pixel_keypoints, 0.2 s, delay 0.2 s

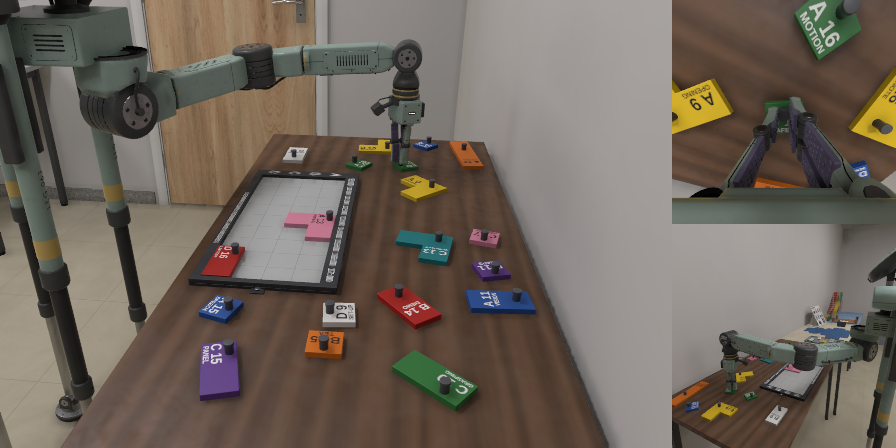R 166 -171 1437, -1 90 44, -31 -42 85, 12. Base. Camera 517, 1 -90 -44

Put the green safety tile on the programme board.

R568311491567384495564379488 B500500500
